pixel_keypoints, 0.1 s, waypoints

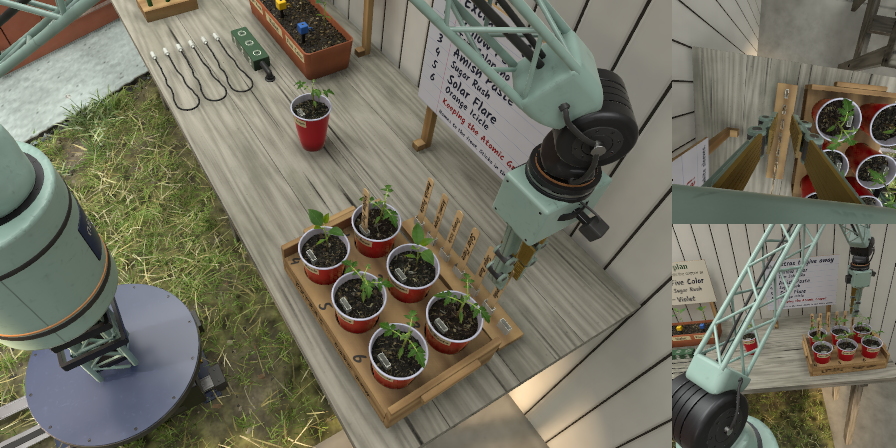R 292 79 851, -1 59 80, -87 39 -30, 26. Base. Camera 1672, 1 -59 -80

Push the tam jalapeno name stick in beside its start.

R692505499674563495665571504 B499500500
